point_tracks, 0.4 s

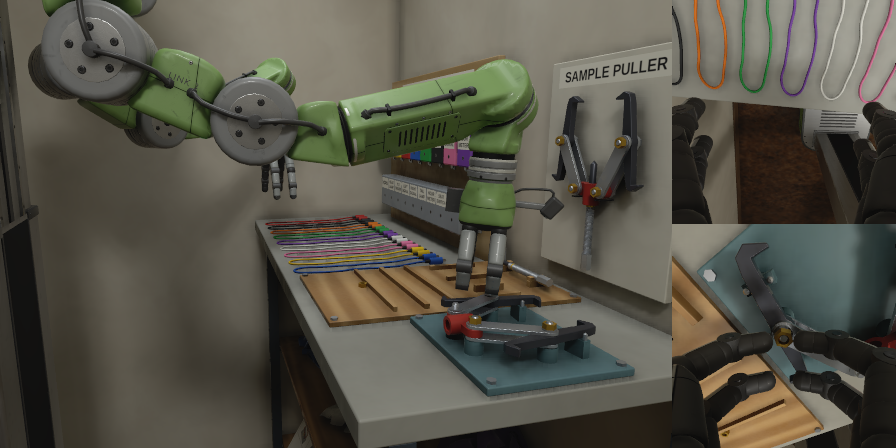R 191 89 692, -6 98 20, -30 17 -94, 15, tips 18 -15 130, 18 15 131, -18 15 130, -18 -15 131. L -136 -80 1205, 1 98 18, 31 17 -94, 126, tips 18 74 147, 18 -74 147, -18 -74 147, -18 74 147. Base. Camera 259, -1 -98 -18
0: (486.8, 201.4, 0.668)
1: (476.5, 285.3, 0.708)
2: (475.3, 292.8, 0.676)
3: (0.018, -0.015, 0.130)
4: (0.018, 0.015, 0.131)
5: (-0.018, 0.015, 0.130)
6: (-0.018, -0.015, 0.131)
10: (276.0, 137.3, 1.184)
11: (284.0, 192.6, 1.137)
12: (271.4, 185.8, 1.274)
13: (0.018, 0.074, 0.147)
14: (0.018, -0.074, 0.147)
15: (-0.018, -0.074, 0.147)
16: (-0.018, 0.074, 0.147)
base: (0.000, 0.000, 0.000)

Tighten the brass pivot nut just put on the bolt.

0: (486.7, 201.8, 0.666)
1: (473.7, 286.2, 0.705)
2: (478.6, 294.0, 0.671)
4: (0.018, 0.016, 0.131)
6: (-0.018, -0.015, 0.130)
10: (276.0, 137.4, 1.184)
11: (284.1, 192.6, 1.137)
12: (271.4, 185.8, 1.274)
